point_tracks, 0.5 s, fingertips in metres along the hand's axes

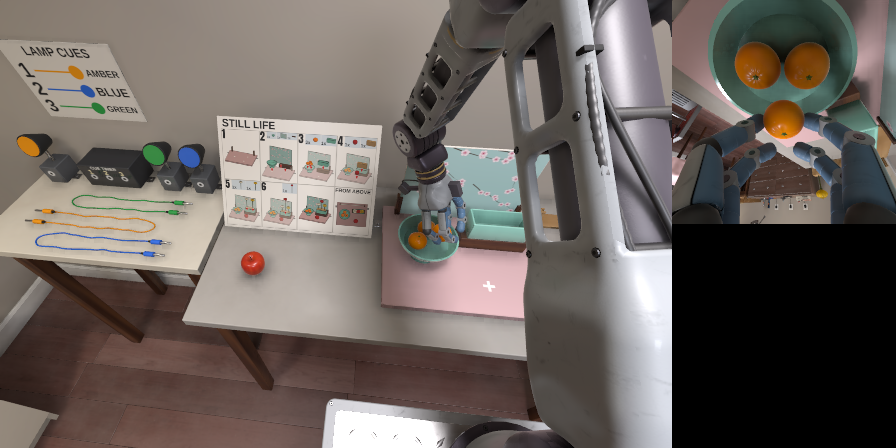R 262 19 727, 41 78 47, 58 -62 53, 39, tips 18 -27 146, 18 28 147, -18 18 144, -18 -17 144. Base. Camera 703, 0 -64 -77
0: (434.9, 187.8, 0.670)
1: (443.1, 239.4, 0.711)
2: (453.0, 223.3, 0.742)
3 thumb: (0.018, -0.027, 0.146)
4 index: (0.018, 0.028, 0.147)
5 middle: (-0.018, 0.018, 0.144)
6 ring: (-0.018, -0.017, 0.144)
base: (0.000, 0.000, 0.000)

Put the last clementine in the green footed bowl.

0: (433.6, 192.8, 0.681)
1: (443.0, 241.1, 0.727)
2: (450.5, 229.1, 0.750)
3 thumb: (0.018, -0.019, 0.144)
4 index: (0.018, 0.016, 0.144)
